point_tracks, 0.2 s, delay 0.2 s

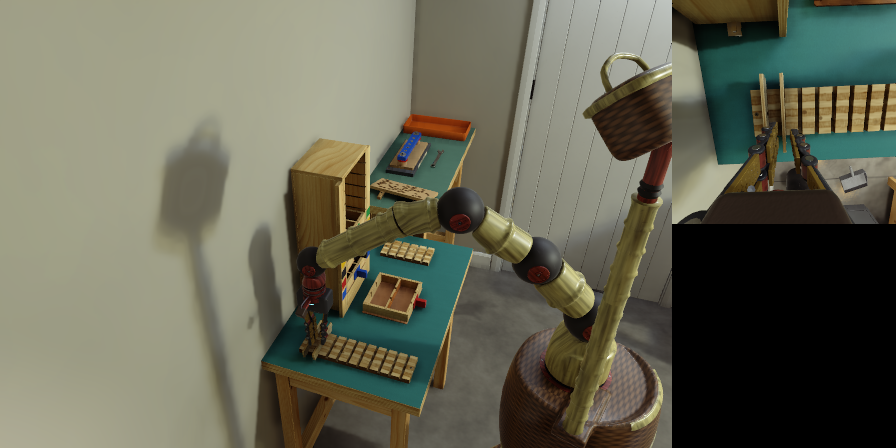R -52 329 1644, 4 83 56, 93 18 -33, 19. Base. Camera 1268, -3 -82 -56
0: (314.6, 305.2, 1.576)
1: (310.9, 334.2, 1.650)
2: (323.2, 337.5, 1.637)
base: (0.000, 0.000, 0.000)

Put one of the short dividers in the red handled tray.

0: (315.1, 310.7, 1.589)
1: (314.4, 340.0, 1.660)
2: (320.6, 341.7, 1.653)
